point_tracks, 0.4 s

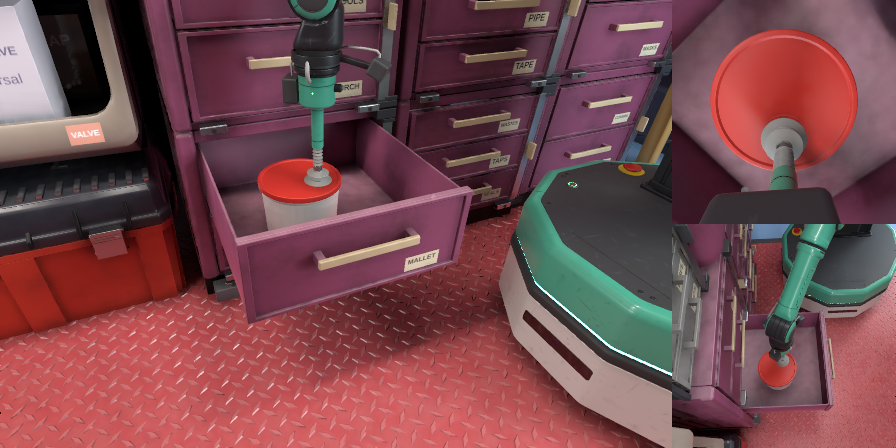R -29 -70 693, -2 82 57, 21 -56 80, 0. Camera 440, 2 -82 -57
0: (316.3, 107.8, 0.625)
1: (315.5, 182.9, 0.685)
2: (318.5, 177.0, 0.702)

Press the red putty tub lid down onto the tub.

0: (315.7, 110.1, 0.626)
1: (311.9, 191.0, 0.671)
2: (320.8, 173.1, 0.719)
